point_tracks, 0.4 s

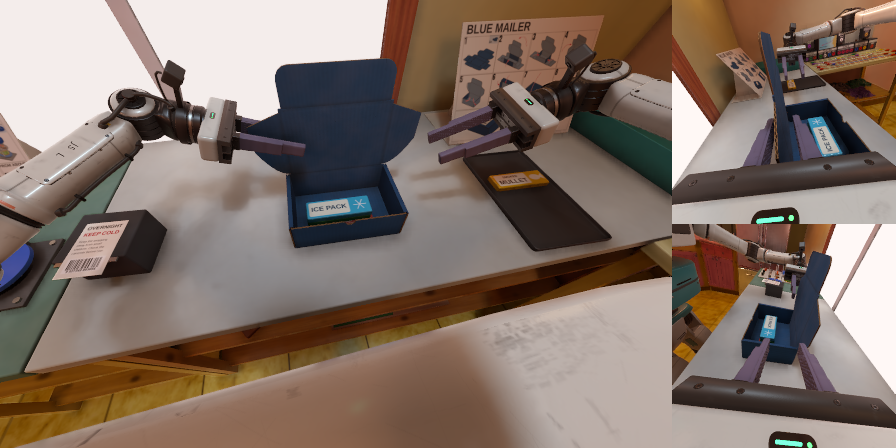R 210 -158 454, -91 30 27, -12 -84 53, 52. L -78 -165 455, 94 5 35, 16 82 -56, 33. Base. Head -14 54. Camera 426, 0 -59 -81
0: (504.8, 119.8, 0.422)
1: (445.4, 157.3, 0.435)
2: (432.4, 133.8, 0.474)
10: (232.2, 130.5, 0.414)
11: (297.8, 150.2, 0.441)
12: (296.0, 134.0, 0.470)
base: (0.000, 0.000, 0.000)
head: (-0.237, 0.941)

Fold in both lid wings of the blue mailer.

0: (484.1, 100.6, 0.469)
1: (427.0, 128.1, 0.483)
2: (420.4, 106.2, 0.516)
10: (232.1, 130.6, 0.414)
11: (297.1, 144.9, 0.450)
12: (296.4, 138.8, 0.461)
head: (-0.239, 0.941)
